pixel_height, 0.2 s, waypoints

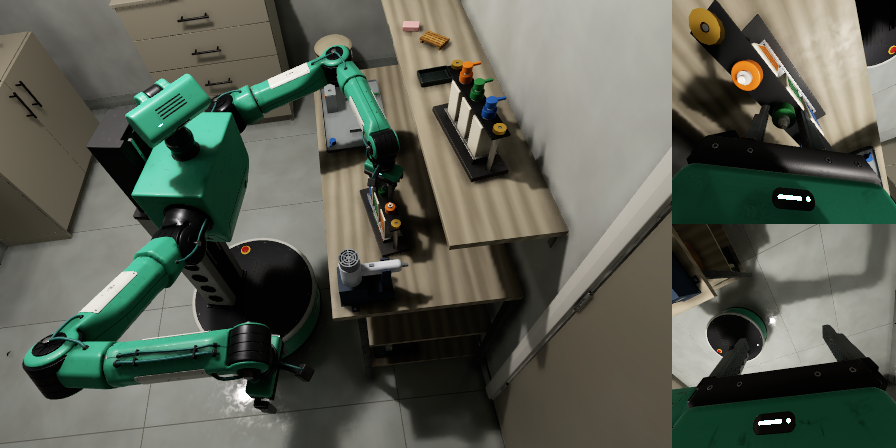R -221 919 235, 0 100 0, -11 0 -99, 110. L 43 1078 853, -1 100 1, -82 -2 57, 43. Base. Camera 1250, -8 82 56, 99 10 0

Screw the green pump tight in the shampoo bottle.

R275379330500500500500 L383189171500448499500 B500500500
